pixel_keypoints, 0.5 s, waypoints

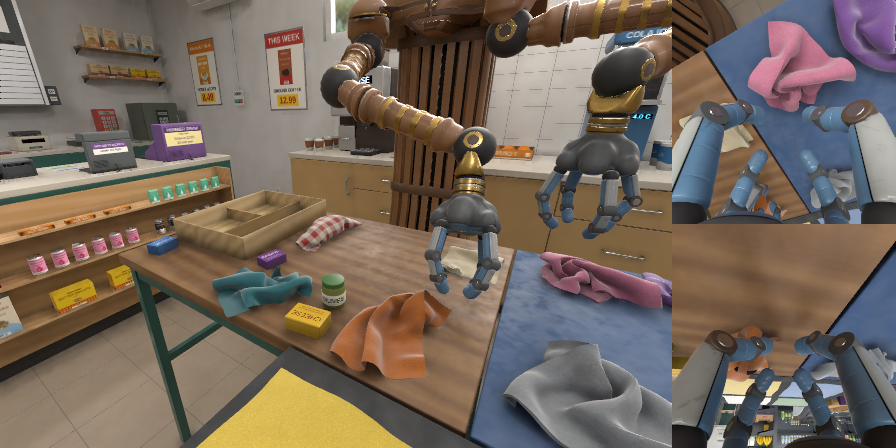R 233 120 583, -17 98 -12, 42 -4 -91, 45, tips 0 -33 179, 32 0 179, 0 32 179, -32 0 179. L 510 -4 635, 1 94 35, 97 7 -23, 72, tips 0 45 179, 45 0 179, 0 -46 179, -45 0 179. Base. Camera 391, -2 -93 -36

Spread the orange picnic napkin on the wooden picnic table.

R624531491603618495632629485t500500500i500500500m500500500r500500500 L756410500767498499713494501t500501500i500500500m500499500r500500500 B500500500
